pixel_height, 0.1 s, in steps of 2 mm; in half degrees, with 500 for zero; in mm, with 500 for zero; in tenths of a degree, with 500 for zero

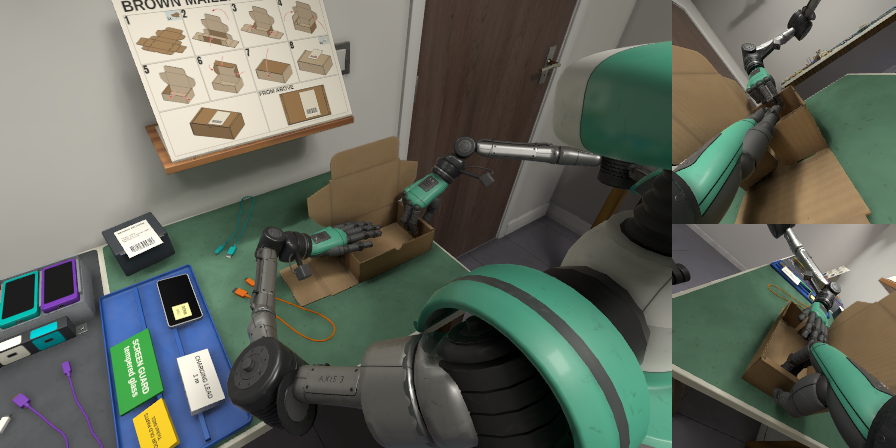R 195 614 721, -9 100 -3, -86 -10 -49, 6, tips 16 36 124, 23 57 124, 6 57 124, -10 43 55, -22 42 51. L 26 653 637, 45 88 14, -75 46 -47, 27, tips 49 -106 74, 26 -143 97, 5 -154 102, -17 -144 97, -40 -123 86. Base. Camera 1502, -1 64 77, 100 2 0

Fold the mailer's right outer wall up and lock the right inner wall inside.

R415230438498500498494t500508498i500499500m500499500r500499501l500500500 L350267416498500498501t504502501i500500500r500500500l501500500 B500500500
